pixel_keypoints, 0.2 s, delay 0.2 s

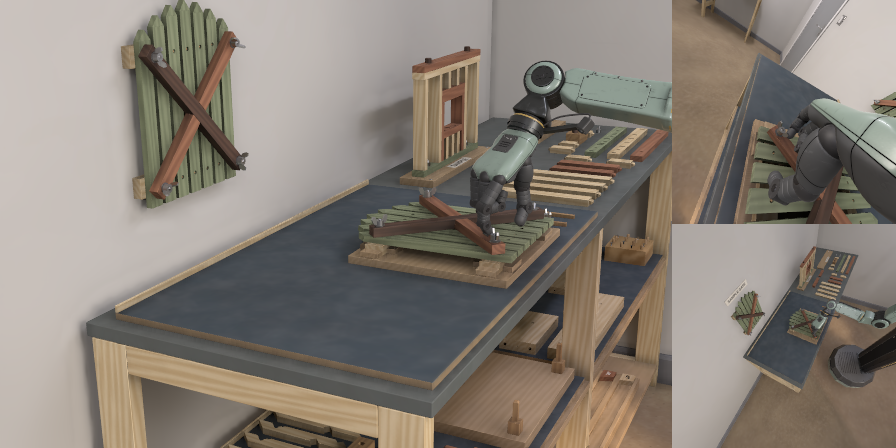R 296 2 1636, 2 96 30, -76 20 -61, 42, tips 20 16 141, 19 101 142, 8 53 89, -13 48 79. Base. Camera 580, -2 -96 -29

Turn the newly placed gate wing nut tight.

R683403494689497495672509493t500500500i499495500m500500500r500500500 B500500500
